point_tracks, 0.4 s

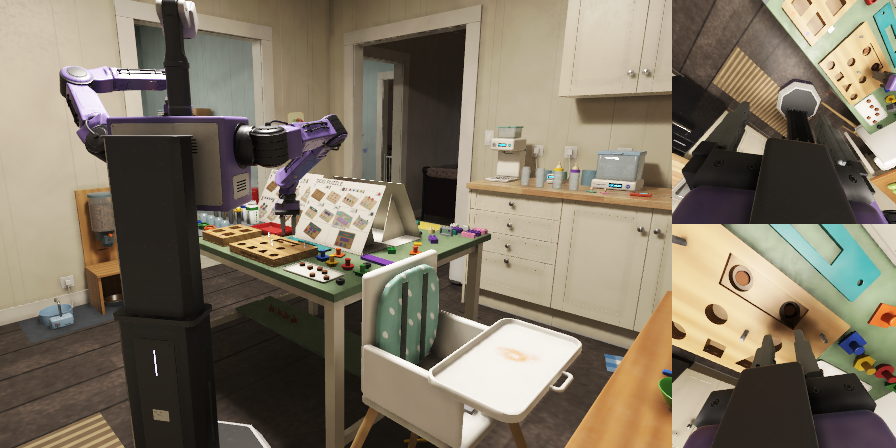R -188 30 1703, 1 97 24, 100 -1 0, 30. L -595 -331 1642, 1 97 23, 98 4 -18, 94. Base. Camera 504, 0 -97 -22
0: (286.7, 200.9, 1.674)
1: (281.3, 230.7, 1.703)
2: (294.0, 230.6, 1.703)
10: (176.9, 104.1, 1.615)
11: (193.5, 136.6, 1.631)
12: (166.1, 136.6, 1.652)
base: (0.000, 0.000, 0.000)

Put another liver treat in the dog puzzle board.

0: (299.1, 205.5, 1.568)
1: (293.1, 237.2, 1.595)
2: (306.6, 237.2, 1.595)
10: (176.9, 104.1, 1.615)
11: (193.4, 136.6, 1.632)
12: (166.1, 136.6, 1.652)
